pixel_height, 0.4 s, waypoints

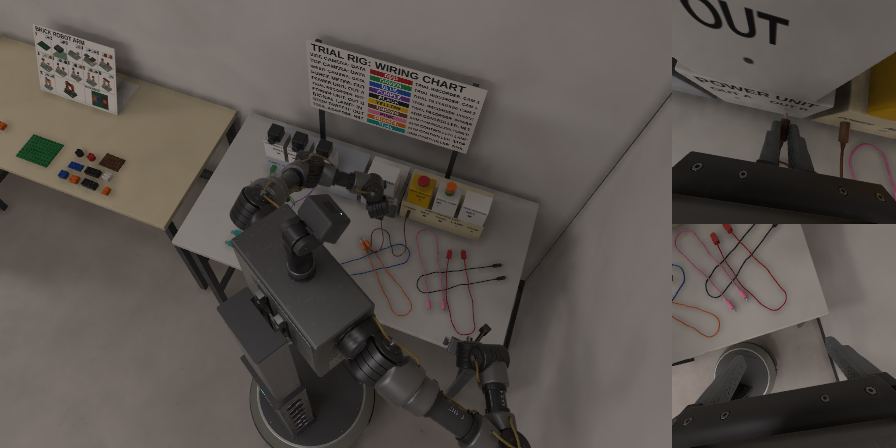R 385 1665 456, 16 93 33, 89 0 -45, 110. L 170 1800 1043, 19 87 46, 93 0 -37, 12. Base. Camera 1874, -1 88 48, 100 1 0

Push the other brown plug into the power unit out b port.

R464348209 L385204074500500500488 B500500500
